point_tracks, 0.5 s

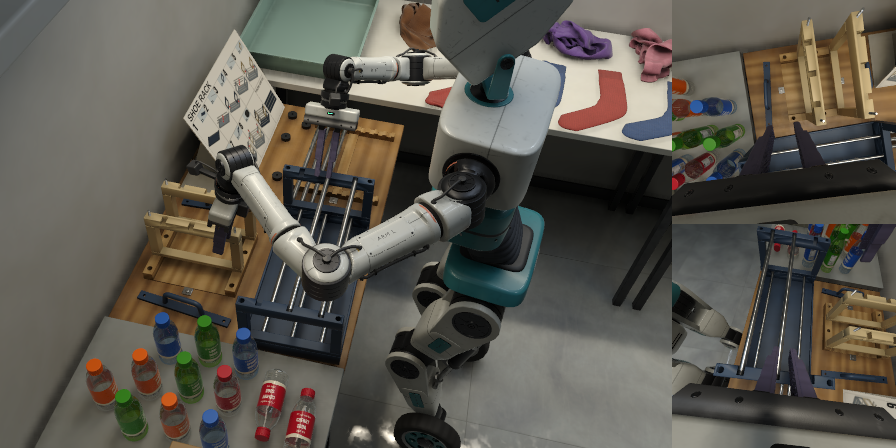R -31 -130 1768, -15 94 30, -98 -18 10, 18. L -256 38 1585, -22 61 76, 22 -72 65, 37. Base. Camera 2174, 4 -66 -75
0: (329.6, 124.0, 1.732)
1: (329.9, 172.5, 1.766)
2: (315.2, 169.8, 1.770)
10: (226.6, 206.3, 1.494)
11: (225.0, 230.9, 1.604)
12: (216.7, 249.5, 1.566)
base: (0.000, 0.000, 0.000)

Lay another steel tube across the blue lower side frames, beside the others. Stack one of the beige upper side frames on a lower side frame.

0: (335.4, 107.3, 1.834)
1: (335.8, 153.5, 1.867)
2: (321.9, 151.0, 1.871)
10: (197.9, 178.7, 1.560)
11: (197.7, 203.9, 1.670)
12: (189.1, 221.2, 1.633)
